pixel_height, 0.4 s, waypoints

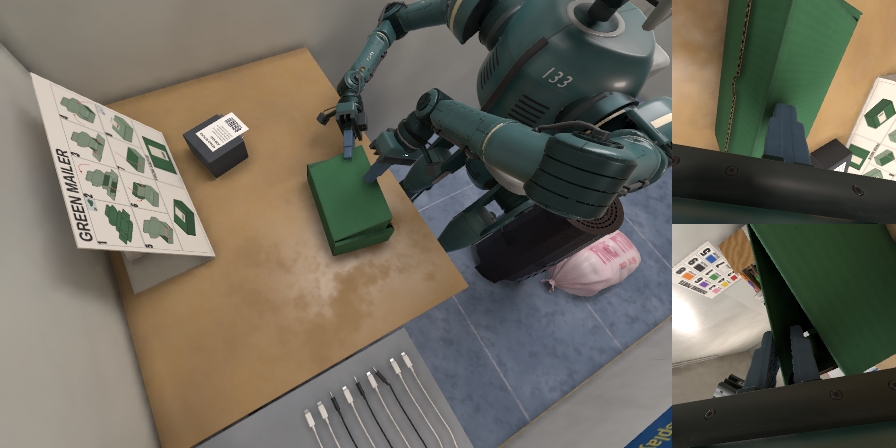R 80 661 482, -2 16 -99, 33 94 14, 15. L 125 630 405, -47 86 -20, -80 -51 -32, 0. Base. Camera 766, 7 91 41, 100 -7 0

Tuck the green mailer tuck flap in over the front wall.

R344145102500500500505 L369176135500500500500 B500500500
